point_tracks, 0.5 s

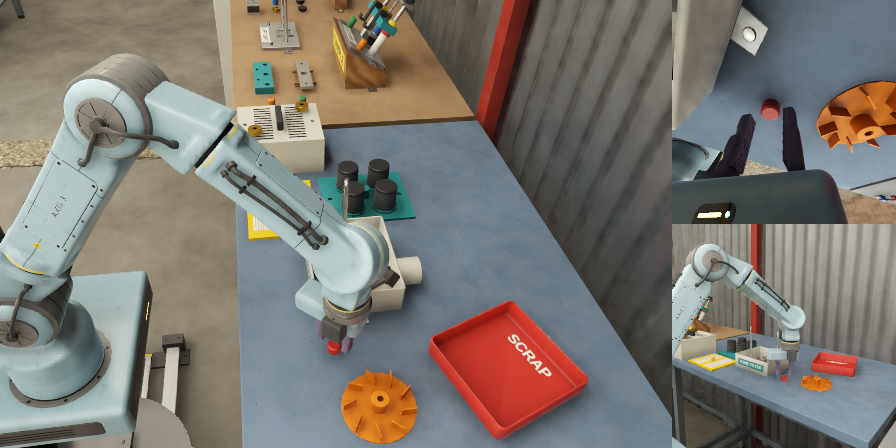R 12 183 811, -4 73 69, 84 39 -37, 34. Base. Camera 715, 3 -73 -68
0: (347.0, 292.1, 0.729)
1: (328.3, 333.6, 0.821)
2: (357.9, 350.4, 0.801)
base: (0.000, 0.000, 0.000)

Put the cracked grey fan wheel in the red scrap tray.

0: (352.8, 230.5, 0.667)
1: (331.5, 283.7, 0.758)
2: (364.7, 299.0, 0.740)
